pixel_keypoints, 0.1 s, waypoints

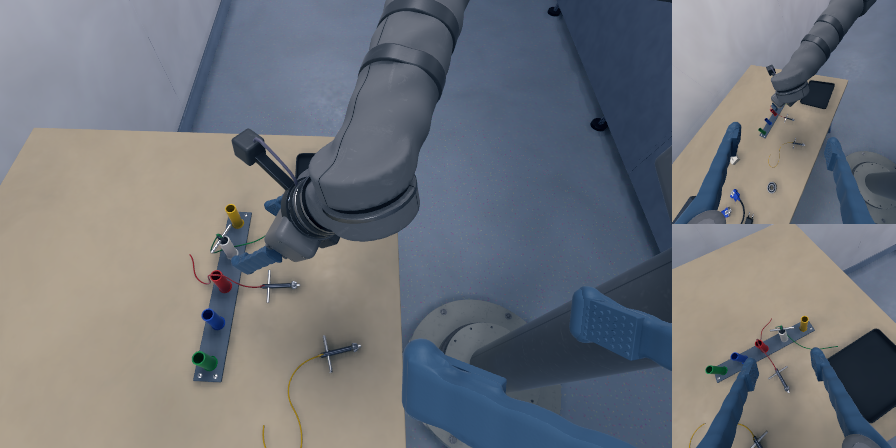R -105 16 515, -52 20 83, 39 -81 44, 80. L 99 63 191, -51 -14 85, 86 -8 50, 124. Camera 606, -1 -48 -88

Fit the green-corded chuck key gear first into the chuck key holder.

R461486491408557496441474493 L943912499
